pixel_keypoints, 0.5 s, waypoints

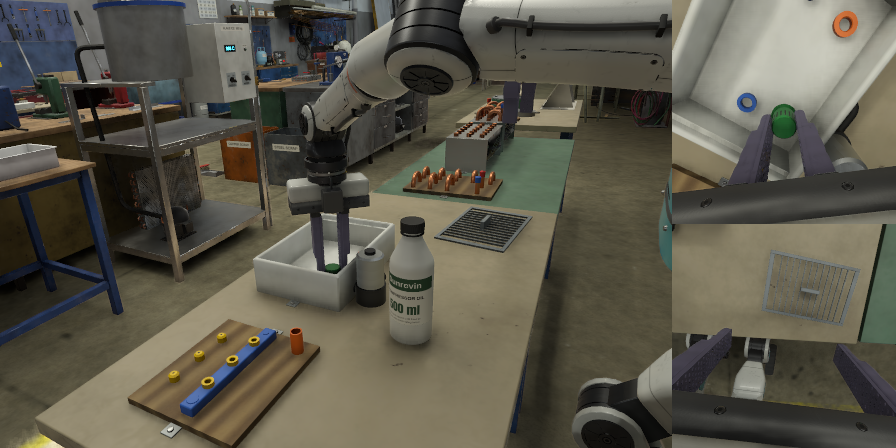R 352 -217 870, 5 93 37, 54 -33 77, 128. L -6 81 796, 5 93 37, 98 -12 17, 28. Base. Camera 409, -5 -93 -37

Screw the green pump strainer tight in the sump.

R687231500 L492471499508569486484566511 B500500500
